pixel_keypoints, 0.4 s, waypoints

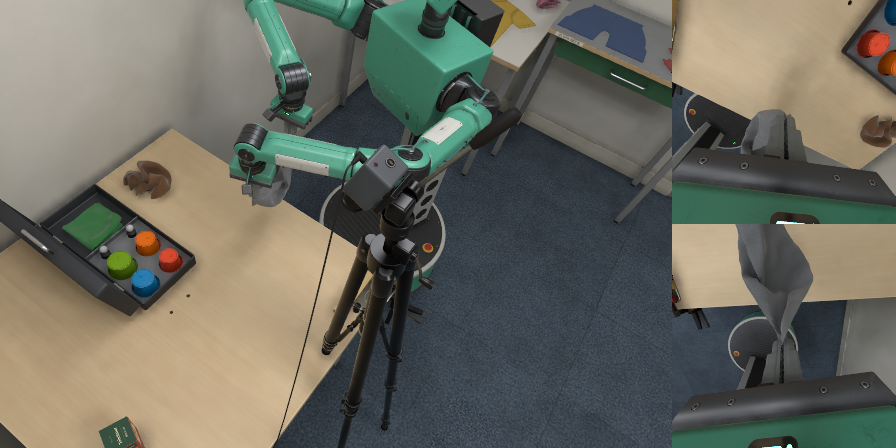R -133 -257 1510, -10 57 81, -88 -43 20, 2. L -224 -86 1405, -12 51 85, -96 -26 3, 2. Base. Camera 1418, 11 -58 -81

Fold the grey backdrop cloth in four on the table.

R461330515461377514458373514 L413405510412447507416450506 B500500500
